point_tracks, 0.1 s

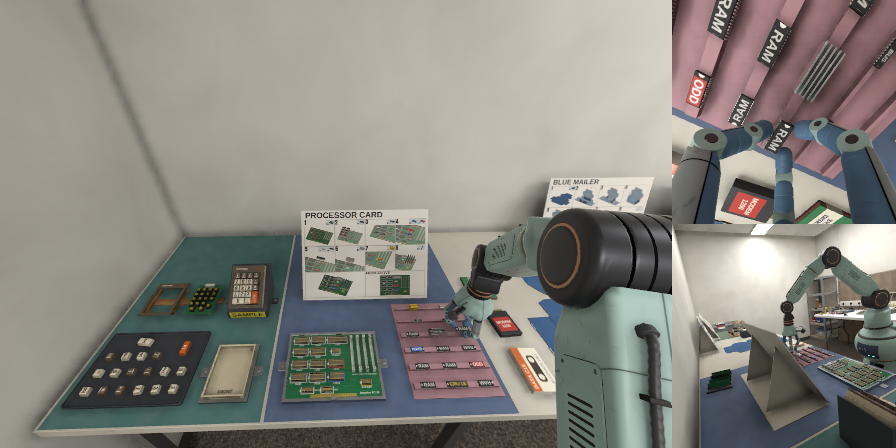R 363 297 722, -1 83 56, -4 -56 83, 24, tips 0 -21 146, 17 10 146, -17 10 146. Base. Camera 690, 0 -83 -56
0: (473.8, 298.3, 0.655)
1: (464.2, 332.7, 0.704)
2: (457.2, 318.9, 0.741)
3: (0.000, -0.021, 0.146)
4: (0.017, 0.010, 0.146)
5: (-0.017, 0.010, 0.146)
base: (0.000, 0.000, 0.000)

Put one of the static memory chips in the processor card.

0: (469.2, 293.3, 0.642)
1: (459.6, 328.5, 0.691)
2: (453.0, 315.1, 0.727)
3: (0.000, -0.020, 0.146)
4: (0.017, 0.009, 0.146)
5: (-0.017, 0.009, 0.146)
